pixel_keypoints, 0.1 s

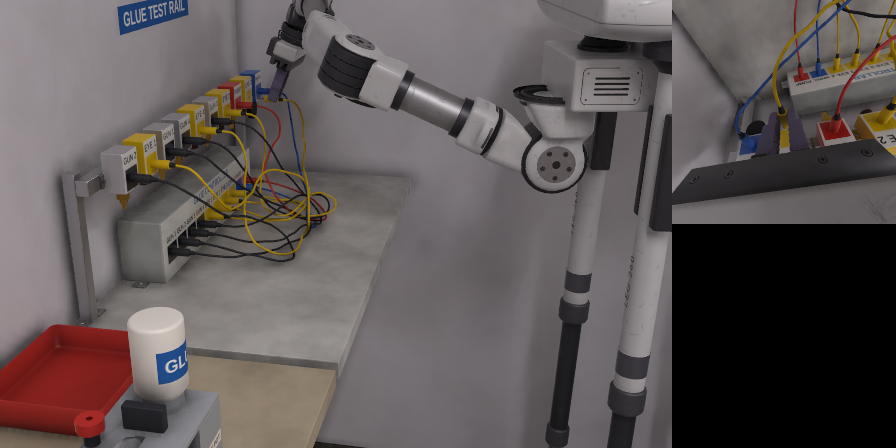R -130 -275 1702, -35 84 40, -20 35 -91, 13. Base. Camera 573, -1 -93 -36

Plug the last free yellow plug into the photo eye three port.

R454227500437304497434307504 B500500500
